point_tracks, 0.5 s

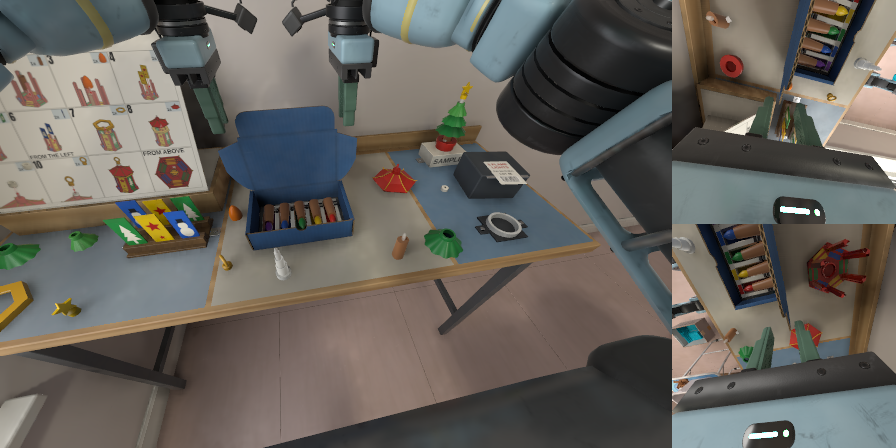R 20 -210 430, 0 67 74, -19 -73 66, 30. L -209 -183 399, -1 66 75, 20 73 -65, 30. Base. Camera 394, 0 -67 -74
0: (348.3, 31.9, 0.341)
1: (348.4, 118.9, 0.413)
2: (342.5, 108.3, 0.447)
10: (184.8, 32.6, 0.309)
11: (215.8, 126.5, 0.383)
12: (219.8, 114.2, 0.415)
base: (0.000, 0.000, 0.000)

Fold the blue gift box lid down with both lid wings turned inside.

0: (348.4, 42.5, 0.351)
1: (348.0, 124.7, 0.426)
2: (343.1, 115.5, 0.454)
10: (187.9, 39.7, 0.315)
11: (218.2, 129.8, 0.391)
12: (221.4, 119.3, 0.419)
